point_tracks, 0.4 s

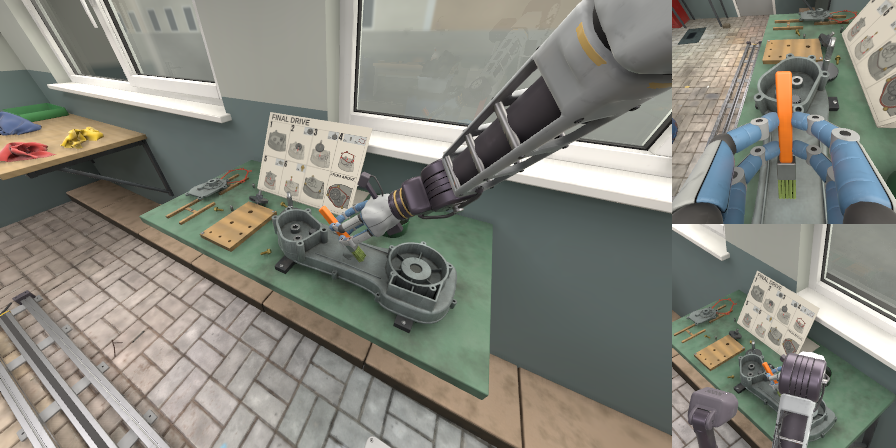R 12 14 547, -71 32 63, 41 -54 73, 9, tips 19 -11 146, 18 14 146, -18 14 145, -18 -11 145. Base. Head 29 39. Camera 491, 0 -78 -63
0: (382.8, 211.0, 0.472)
1: (337.8, 232.2, 0.536)
2: (342.6, 225.3, 0.558)
3: (0.019, -0.011, 0.146)
4: (0.018, 0.014, 0.146)
5: (-0.018, 0.014, 0.145)
6: (-0.018, -0.011, 0.145)
base: (0.000, 0.000, 0.000)
head: (0.497, 0.682)

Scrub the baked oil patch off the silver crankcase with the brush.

0: (365.4, 207.1, 0.484)
1: (324.2, 227.1, 0.552)
2: (327.8, 222.6, 0.567)
3: (0.019, 0.019, 0.127)
4: (0.018, -0.029, 0.116)
5: (-0.018, -0.028, 0.117)
6: (-0.018, 0.029, 0.116)
